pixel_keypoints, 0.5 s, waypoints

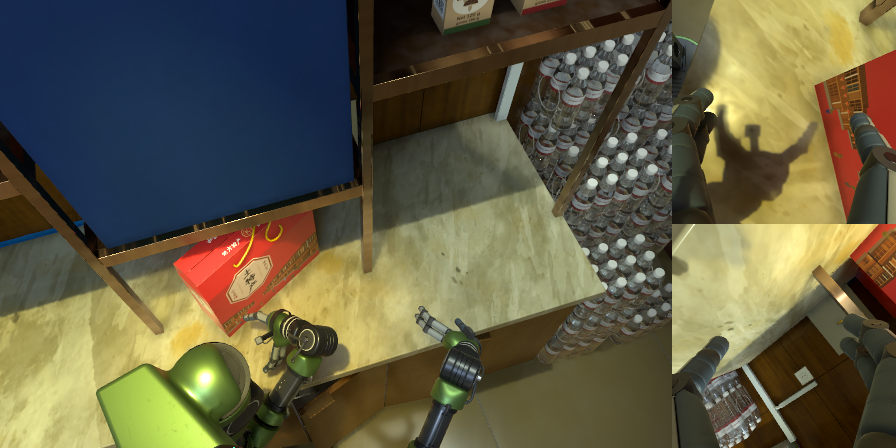R 268 244 1508, -30 -41 86, -87 -25 -42, 104, tips 0 -61 145, 12 60 146, -12 60 146. L -201 309 1536, -56 44 70, -44 -87 20, 126, tips 0 72 146, 12 -71 147, -12 -71 147. Camera 1571, -5 -50 -86

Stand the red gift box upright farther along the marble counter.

R623675499621639500578632500t500500500i500500500m500500500 L443658501406645495424718493t500500500i500500500m500500500
